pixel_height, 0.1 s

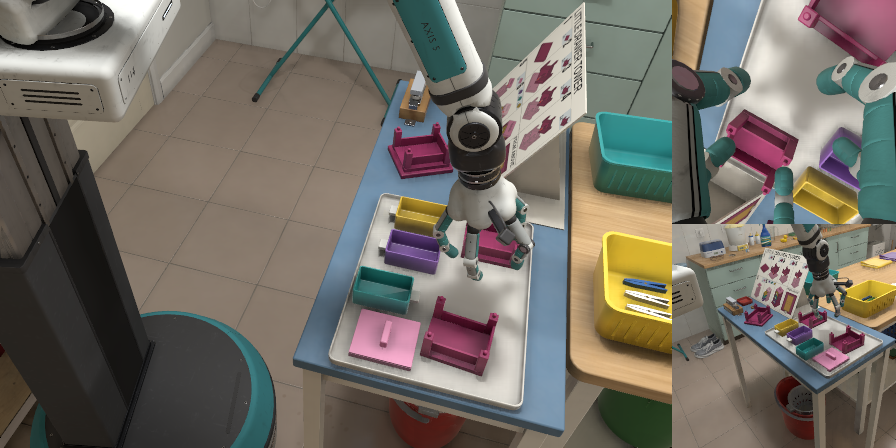R 263 710 651, 26 96 -4, -69 22 69, 89, tips 0 -53 146, 50 -16 146, 31 43 146, -31 42 146, -50 -16 146. Base. Camera 830, 2 71 70, 100 -3 0

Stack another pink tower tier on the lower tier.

R490276123498507495501t500500500i500500500m500500500r500500500l500500500 B500500500
